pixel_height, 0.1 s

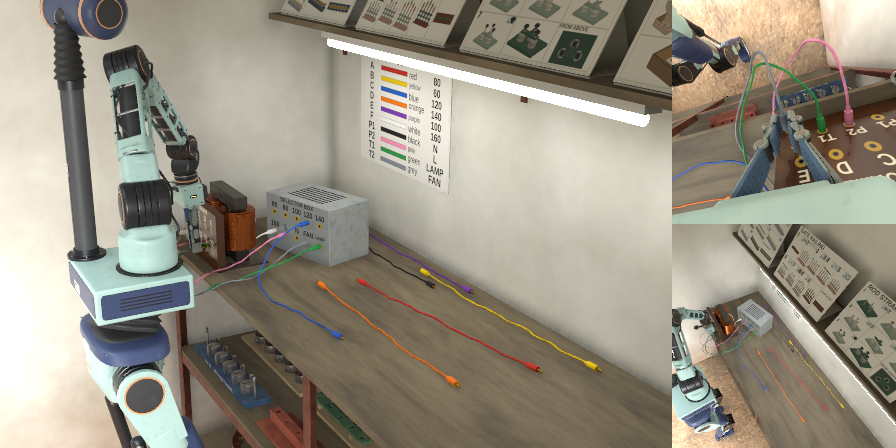R -398 878 2483, 8 100 2, -44 2 90, 12. Base. Camera 966, 0 31 95, 100 1 0

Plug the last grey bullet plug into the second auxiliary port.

R196247072501498500488 B500500500
